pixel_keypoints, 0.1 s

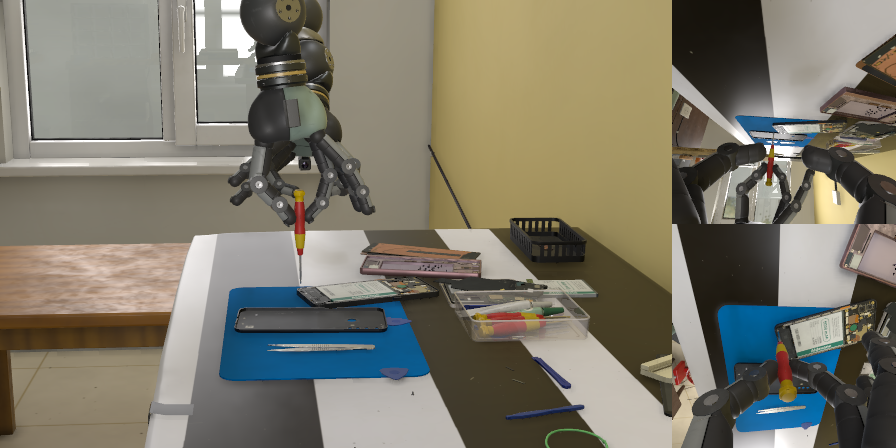R -44 -16 1173, 12 98 13, 97 -14 17, 6, tips 0 -12 144, 23 78 145, 0 11 146, -23 78 145. L -34 -38 1350, 3 85 -53, 100 -1 5, 29, tips 0 24 129, 23 -102 129, 0 -23 131, -23 -103 129. Base. Camera 1051, 0 -97 -22

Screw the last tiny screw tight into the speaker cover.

R449331500454483500470480499t500518491i500500500m500471484r500500500 L473353500492456500456457500t500500500i500501501m500500500r500500500 B500500500
